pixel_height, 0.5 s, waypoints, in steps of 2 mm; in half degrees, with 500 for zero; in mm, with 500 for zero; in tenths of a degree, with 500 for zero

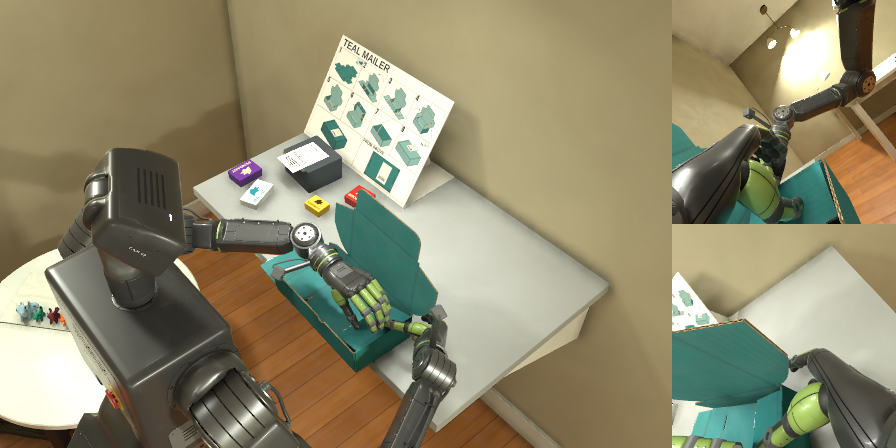R 134 1183 914, -59 37 72, 80 39 46, 96, tips 15 -12 123, 24 104 125, 6 107 125, -10 40 66, -22 39 60. L 46 1150 874, 43 73 -54, -46 69 57, 61, tips 14 -8 124, 21 -85 125, 4 -84 125, -13 -86 122, -28 -87 109. Base. Camera 2047, -1 70 71, 100 1 0

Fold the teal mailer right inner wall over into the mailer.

R426314437505515494500t500500500i500503499m500500500r500500500l501500499 L365327444511501509499t501499501i500500500m500500500r500500500l500499500 B499500500
